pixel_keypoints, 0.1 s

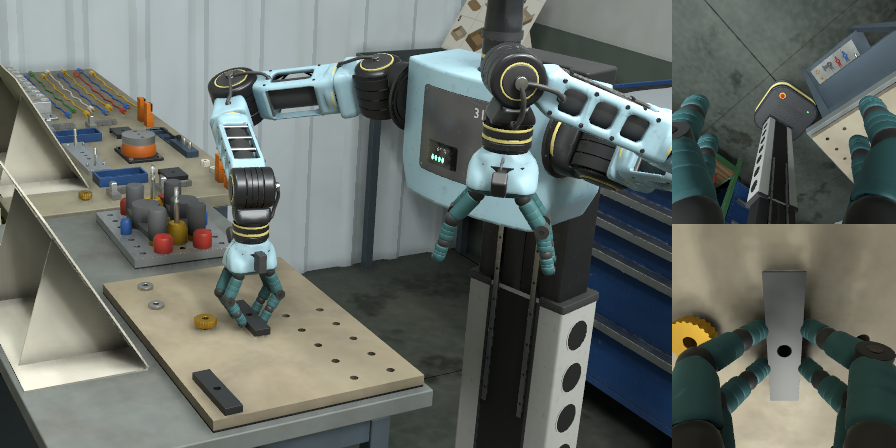R -146 149 1872, -5 94 34, 89 -11 44, 23, tips 18 -19 130, 19 20 131, -19 19 131, -19 -19 131. L 194 35 1369, -5 94 35, -98 -12 18, 112, tips 19 66 131, 19 -66 131, -19 -66 131, -19 66 131. Base. Camera 831, 5 -94 -35

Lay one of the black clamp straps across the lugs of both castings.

R408501501399604503414600500t500511496i500482493m500482492r500518492 L666401500 B500500500
